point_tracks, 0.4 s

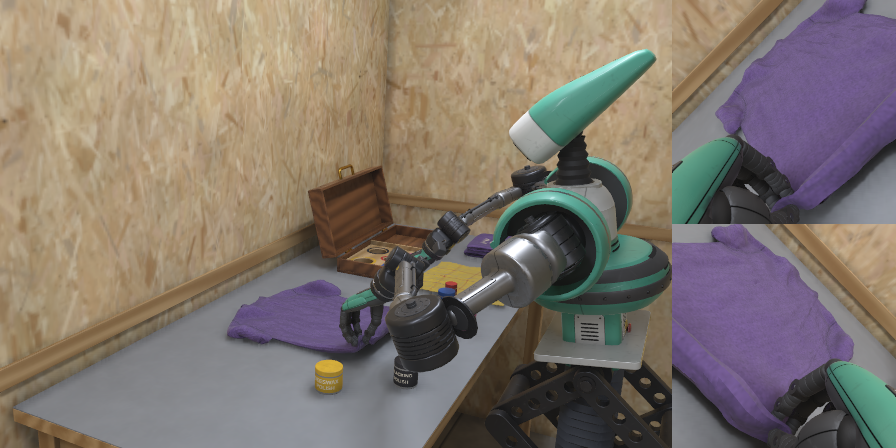R 176 190 1738, -1 96 27, -96 -9 27, 0, tips 17 43 122, 23 59 125, 4 58 126, -12 52 122, -28 54 109. L 61 249 1515, -2 97 26, 79 17 -59, 0, tips 16 -44 122, 19 -59 125, 3 -57 125, -12 -53 121, -28 -54 109. Base. Camera 690, 2 -96 -26
0: (407.4, 253.2, 1.706)
1: (409.4, 299.5, 1.735)
2: (401.5, 298.5, 1.741)
3: (0.017, 0.043, 0.122)
4: (0.023, 0.059, 0.125)
5: (0.004, 0.058, 0.126)
6: (-0.012, 0.052, 0.122)
7: (-0.028, 0.054, 0.109)
10: (364.3, 285.4, 1.484)
11: (366.6, 338.7, 1.509)
12: (359.1, 336.2, 1.521)
13: (0.016, -0.044, 0.122)
14: (0.019, -0.059, 0.125)
15: (0.003, -0.057, 0.125)
16: (-0.012, -0.053, 0.121)
17: (-0.028, -0.054, 0.109)
base: (0.000, 0.000, 0.000)

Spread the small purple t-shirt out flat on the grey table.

0: (416.6, 265.9, 1.702)
1: (418.4, 312.0, 1.732)
2: (410.4, 311.1, 1.737)
3: (0.019, 0.070, 0.108)
4: (0.020, 0.041, 0.118)
5: (0.005, 0.047, 0.121)
7: (-0.027, 0.053, 0.109)
10: (374.1, 300.3, 1.481)
11: (376.5, 353.5, 1.506)
12: (369.0, 350.9, 1.518)
13: (0.019, -0.069, 0.109)
14: (0.020, -0.041, 0.118)
15: (0.004, -0.048, 0.121)
16: (-0.012, -0.053, 0.122)
